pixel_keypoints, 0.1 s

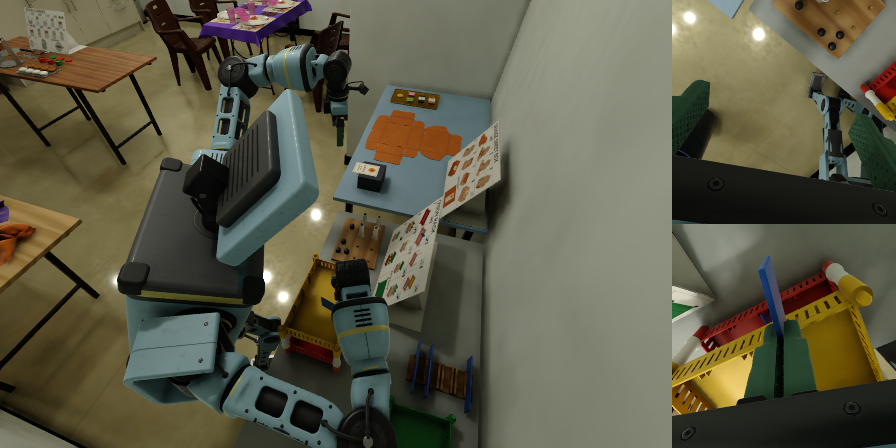R 45 255 860, 4 67 74, -55 63 -54, 3. L 6 -306 1048, 0 66 75, 13 75 -65, 110. Base. Camera 1070, 0 -66 -75

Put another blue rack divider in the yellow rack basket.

R496594514499624511497630515 L501310500 B500500500
